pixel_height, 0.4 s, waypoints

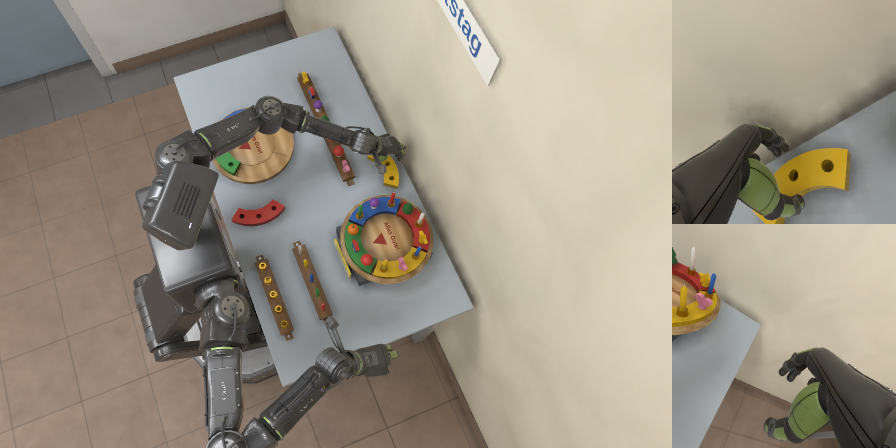R 110 1478 181, 5 100 1, 97 -5 23, 60, tips 15 9 125, 24 84 126, 6 84 125, -10 40 66, -21 39 60. L 193 1665 865, 2 100 1, -89 2 -46, 62, tips 15 -8 124, 24 -85 126, 7 -86 126, -10 -41 66, -21 -39 59. Base. Camera 1712, 1 93 36, 100 -1 0

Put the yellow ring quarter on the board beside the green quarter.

R372357234500500500501t500500500i500500500m500501500r500500499l500500500 L387162023500500500501t500500500i500500500m500500500l500500499 B500500500
